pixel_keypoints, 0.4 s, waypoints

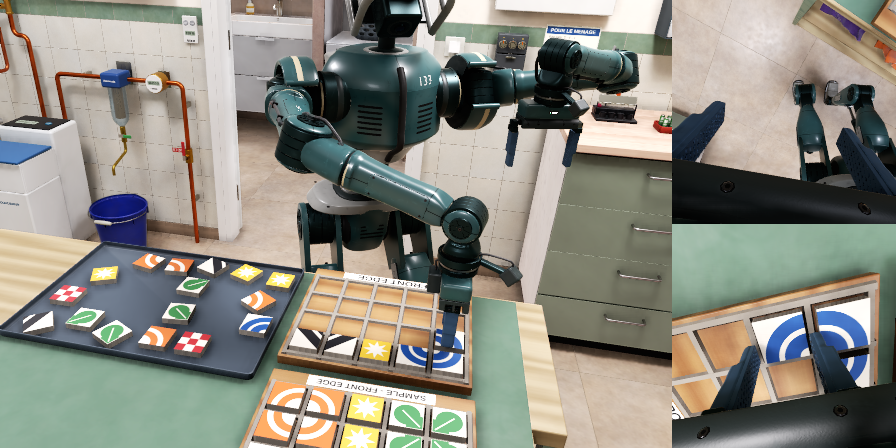R 192 180 953, -4 89 45, -20 44 -88, 50. L 417 -132 1146, -3 89 46, -100 0 -5, 110. Base. Camera 640, 3 -89 -46

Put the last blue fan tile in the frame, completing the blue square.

R538543508536615508530651509 L712318500 B500500500
